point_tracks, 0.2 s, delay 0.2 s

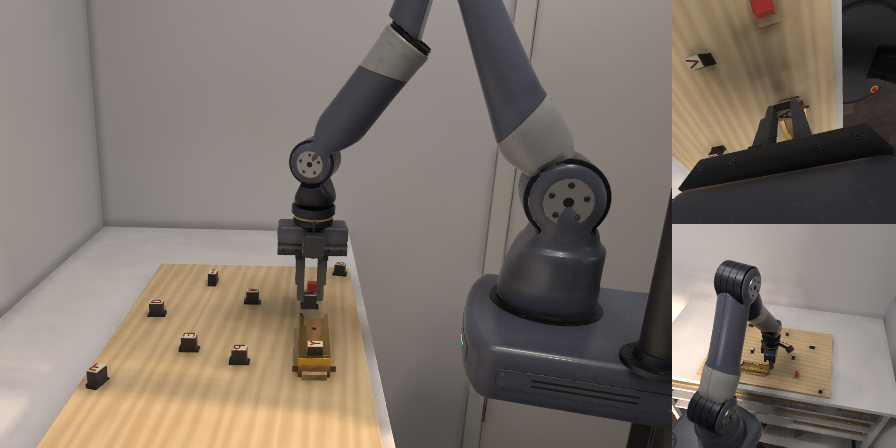R -43 114 967, -5 95 30, 100 3 9, 21. Base. Camera 1269, 4 -96 -29
0: (312.0, 222.5, 0.932)
1: (296.8, 291.0, 0.965)
2: (321.4, 291.4, 0.969)
base: (0.000, 0.000, 0.000)

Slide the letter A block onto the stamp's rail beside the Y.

0: (316.4, 235.2, 0.924)
1: (307.4, 303.9, 0.959)
2: (319.5, 304.2, 0.960)
